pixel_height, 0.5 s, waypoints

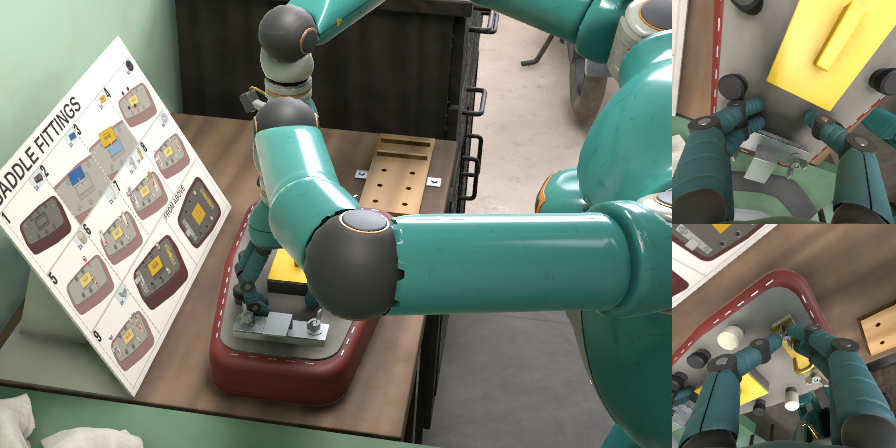R -53 813 1281, 0 100 0, 62 0 78, 8, tips 0 -11 143, 12 11 145, -12 18 147. L -49 832 1074, 0 100 0, 97 0 24, 42, tips 0 30 146, 12 -30 147, -12 -29 147. Base. Camera 912, 1 56 83, 100 -1 0

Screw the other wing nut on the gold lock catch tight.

R333168140500475500534t500480502i500518501m500512499 L287305071500500500505t500504501i500501500m500495501 B500500500
